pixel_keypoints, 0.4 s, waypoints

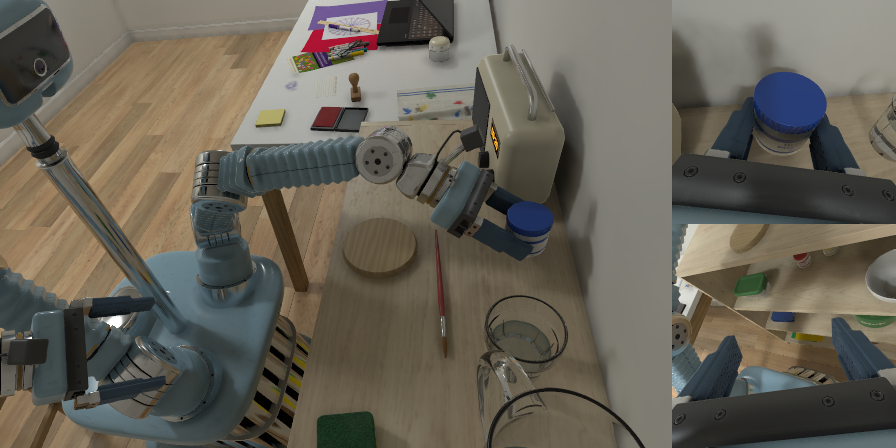R -243 153 569, 79 1 61, 30 87 -40, 94. L 261 13 609, 86 50 -11, -47 67 -57, 54. Camera 1439, -14 -69 -71

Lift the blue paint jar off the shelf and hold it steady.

R221654516319595538332709517 L567429551621525545642484523
